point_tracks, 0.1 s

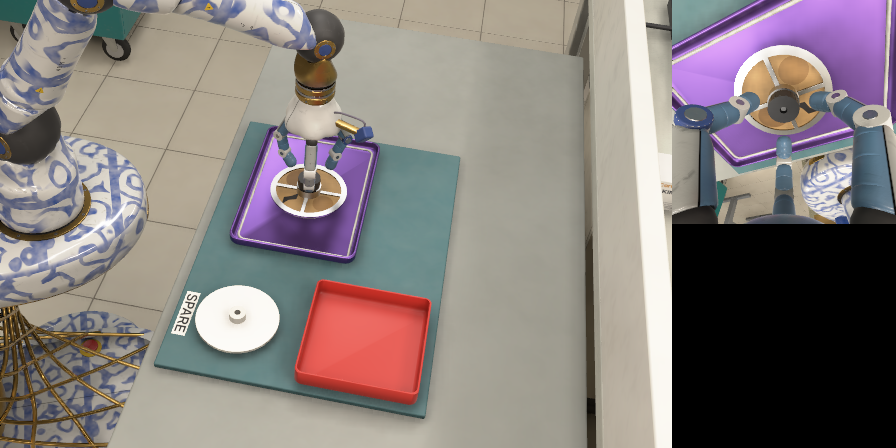R -41 -90 1458, -6 70 71, -88 29 -37, 56, tips 0 -36 147, 32 18 146, -31 18 147. Base. Camera 1057, 6 -69 -72
0: (313.1, 108.4, 1.372)
1: (330.5, 160.9, 1.472)
2: (288.3, 173.8, 1.444)
3: (0.000, -0.036, 0.147)
4: (0.032, 0.018, 0.146)
5: (-0.031, 0.018, 0.147)
base: (0.000, 0.000, 0.000)

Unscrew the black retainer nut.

0: (312.4, 116.3, 1.384)
1: (327.9, 168.1, 1.482)
2: (290.4, 179.7, 1.458)
3: (0.000, -0.030, 0.147)
4: (0.028, 0.016, 0.146)
5: (-0.027, 0.016, 0.147)
